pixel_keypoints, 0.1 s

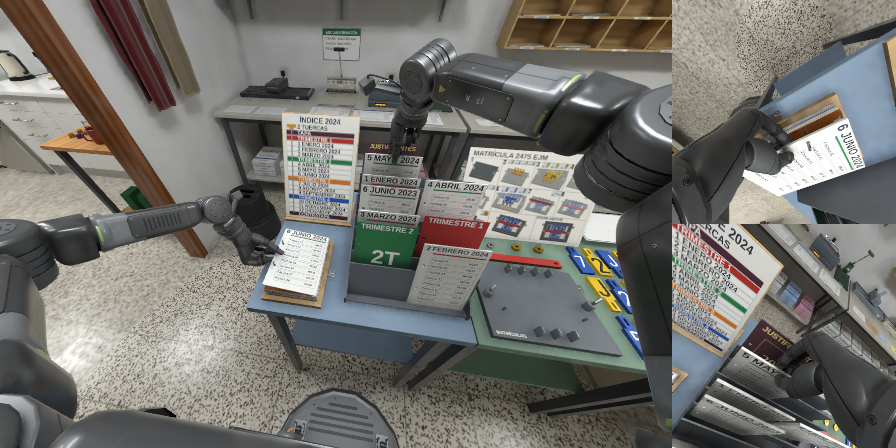R 154 -174 588, -2 79 61, 15 -60 79, 0, tips 15 39 124, 23 53 125, 6 53 124, -10 40 63, -22 40 57. L -174 91 678, 89 35 29, 45 -65 -62, 0, tips 15 -38 125, 24 -51 125, 6 -52 125, -10 -43 56, -22 -42 50. Base. Head 8 45. Camera 601, 0 -70 -71

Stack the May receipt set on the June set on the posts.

R566324501557402500557398500t503521491i498489495m499492496r500500498l501500498 L404522490444542505441548503t503481493i497509496m499504497r500500500l500500500 B500500500
